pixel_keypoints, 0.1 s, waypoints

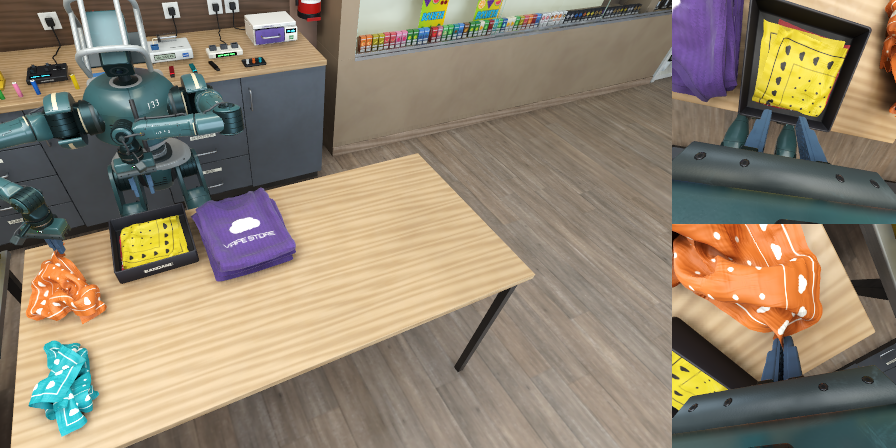R -869 79 1275, -6 70 72, -100 -6 -3, 3. L -620 -107 1315, -1 76 65, -90 27 -33, 35. Base. Camera 1102, 6 -69 -72

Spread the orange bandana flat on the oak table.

R206488488226529489222529489 L298400500300452500318445500 B500500500
